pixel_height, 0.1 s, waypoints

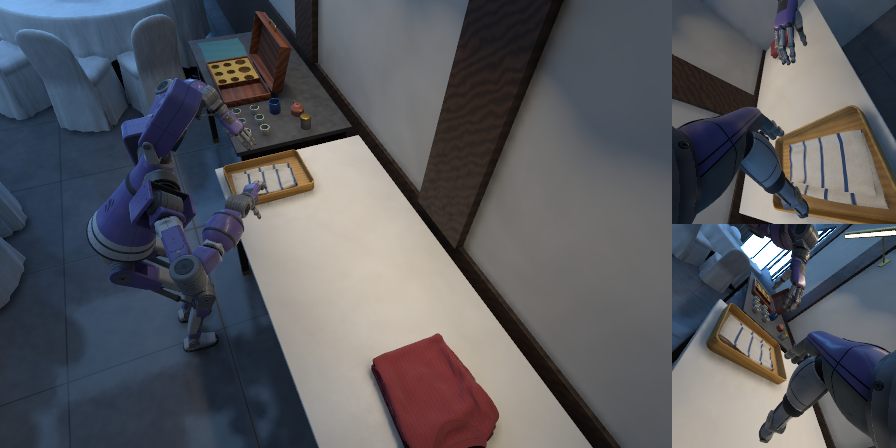R -251 1216 1184, 31 89 33, -8 -33 94, 96, tips 15 -12 123, 21 105 124, 4 106 125, -13 107 122. L -364 1174 1504, 21 95 25, -75 -1 66, 96, tips 15 12 123, 21 -102 125, 4 -106 125, -13 -107 122. Base. Camera 1416, 3 75 66, 100 -4 0

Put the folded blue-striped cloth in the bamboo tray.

R259204202499504497500t500500500i500500500m500500500r500499500 L234138242500495498500t500500500i500497499m500501500r500500500 B500500500
